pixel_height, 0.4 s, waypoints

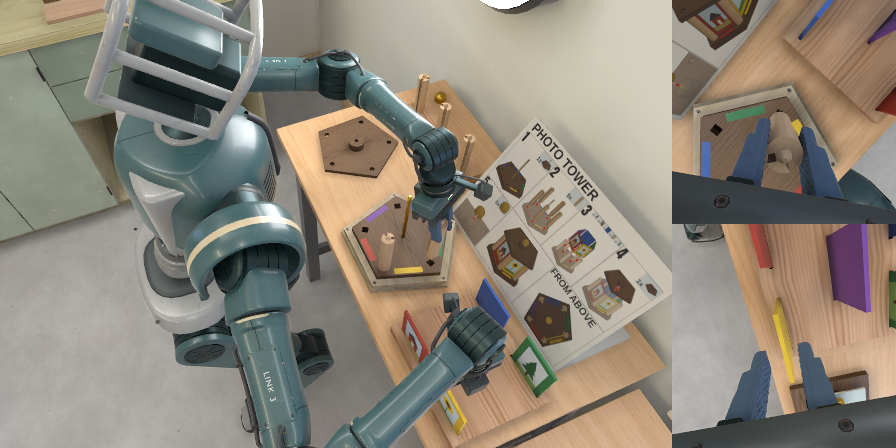R 190 882 278, 3 100 3, 92 -4 39, 26. L 203 886 578, 18 97 -15, -64 0 -77, 26. Base. Camera 1052, -1 83 56, 100 1 0

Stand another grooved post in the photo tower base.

R453379169500500500500 L440232156500500500476 B499500500
